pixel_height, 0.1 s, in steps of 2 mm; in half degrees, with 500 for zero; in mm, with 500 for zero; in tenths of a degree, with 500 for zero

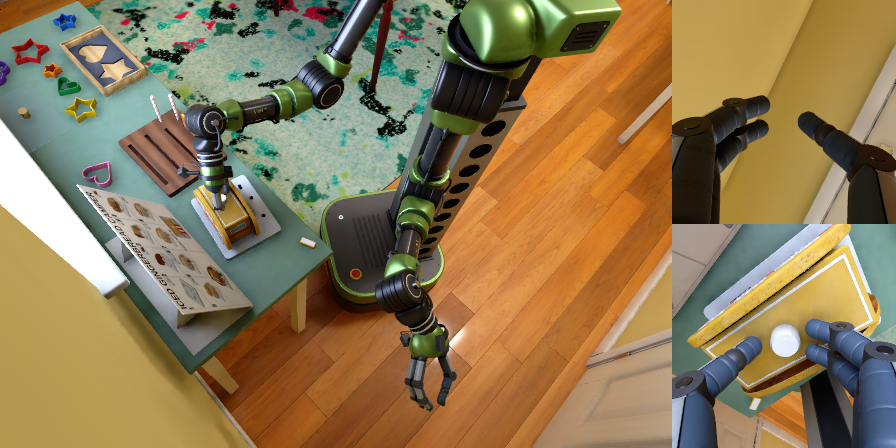R -235 1031 626, 2 100 0, -10 0 100, 36, tips 0 -27 146, 12 26 147, -12 26 147. L 268 958 115, 7 36 -93, 91 36 21, 24, tips 0 21 145, 12 -20 147, -12 -20 147. Base. Camera 1927, 6 88 47, 100 -7 0

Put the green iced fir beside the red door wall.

R220195453500500500501t500500500i500500500m500500500 L432398485500500500499t500500500i500500500m500500500 B500500500
